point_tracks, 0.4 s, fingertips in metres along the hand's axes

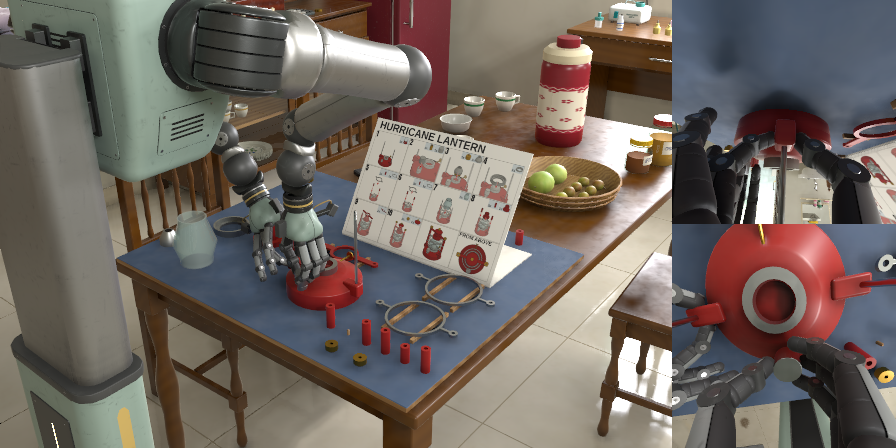R -71 98 1557, 3 90 44, 68 31 -66, 25, tips 0 -18 143, 23 13 144, 0 24 147, -23 15 145. L -97 77 1665, 50 86 -5, 66 -35 67, 15, tips 0 18 143, 23 -78 145, 0 -15 145, -23 -78 145. Base. Camera 863, -3 -90 -44
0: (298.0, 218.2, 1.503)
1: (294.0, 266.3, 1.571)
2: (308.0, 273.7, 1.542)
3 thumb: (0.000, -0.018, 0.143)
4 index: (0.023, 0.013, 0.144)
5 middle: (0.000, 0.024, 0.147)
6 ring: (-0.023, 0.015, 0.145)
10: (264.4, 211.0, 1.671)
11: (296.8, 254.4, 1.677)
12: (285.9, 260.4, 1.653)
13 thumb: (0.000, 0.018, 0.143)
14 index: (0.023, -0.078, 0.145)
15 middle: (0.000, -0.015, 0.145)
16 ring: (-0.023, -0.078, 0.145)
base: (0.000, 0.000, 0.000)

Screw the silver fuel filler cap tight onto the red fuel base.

0: (298.5, 218.2, 1.503)
1: (303.0, 266.1, 1.570)
2: (299.7, 273.6, 1.543)
3 thumb: (0.000, -0.019, 0.144)
4 index: (0.023, 0.016, 0.146)
5 middle: (0.000, 0.018, 0.146)
6 ring: (-0.023, 0.017, 0.145)
10: (264.3, 210.7, 1.671)
11: (294.4, 255.4, 1.672)
12: (288.1, 258.8, 1.659)
13 thumb: (0.000, -0.010, 0.129)
15 middle: (0.000, 0.027, 0.117)
